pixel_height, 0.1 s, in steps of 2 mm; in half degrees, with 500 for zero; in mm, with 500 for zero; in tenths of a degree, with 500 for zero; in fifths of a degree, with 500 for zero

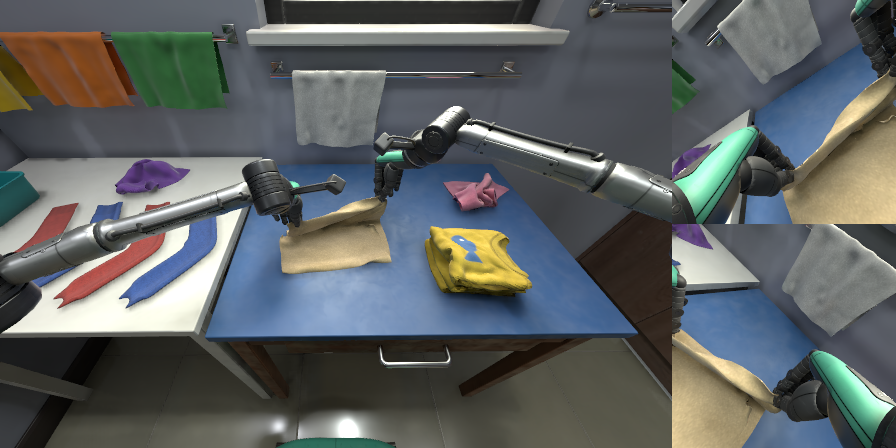R 110 367 462, -9 99 -7, -35 4 94, 0, tips 16 40 125, 22 49 125, 5 47 126, -13 47 122, -27 49 109. L -91 392 400, 4 99 9, 14 9 -99, 0, tips 15 -40 125, 21 -50 125, 2 -49 124, -13 -47 122, -28 -49 109. Base. Head 0 33. Camera 1218, 0 71 70, 100 0 0

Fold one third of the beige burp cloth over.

R381193428502500500500t505539478i496478489m500489493r500500500l499500500 L293210421499501500501t505461478i498523489m503508495r500499500l500499500 B500500500
